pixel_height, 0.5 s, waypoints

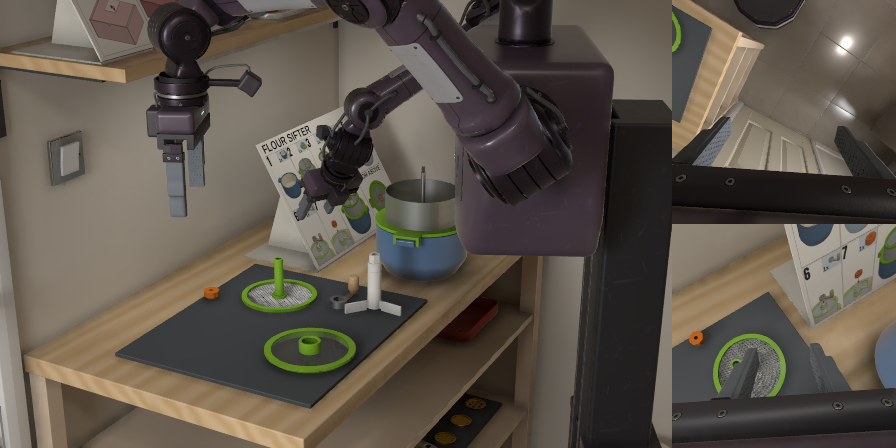R -45 744 2079, -34 78 53, 84 0 54, 54. L -195 462 1364, 0 100 0, -7 0 -100, 110. Base. Camera 927, 0 35 94, 100 0 0

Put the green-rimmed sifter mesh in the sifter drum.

R283237146499516499500 L187191465 B500500500
